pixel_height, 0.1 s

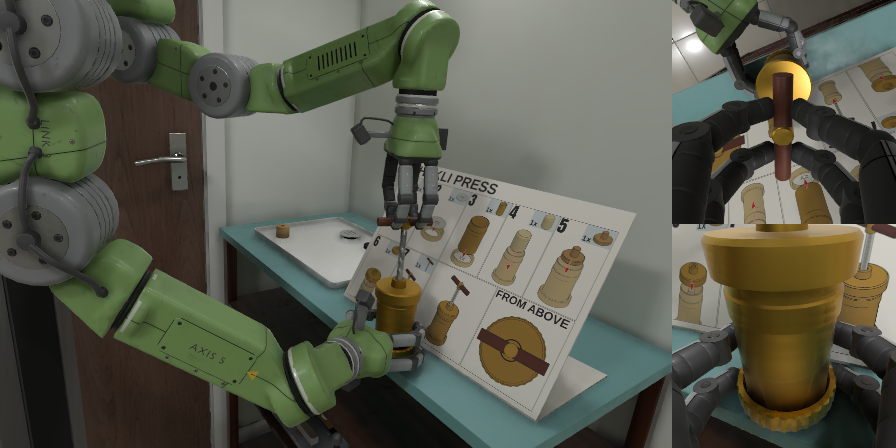R 112 381 667, 54 18 82, 83 0 -55, 52, tips 19 -32 147, 18 35 146, -18 42 146, -18 -40 146. L 114 191 668, 0 100 0, -18 0 98, 7, tips 18 10 146, 18 -13 146, -18 -12 146, -18 11 146. Base. Camera 411, 2 29 96, 100 -5 0

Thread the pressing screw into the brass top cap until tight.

R392330030500500500485t500533488i499453479m499450481r499548482 L404218219500512500493t500480489i500531483m500532482r500469482 B500500500
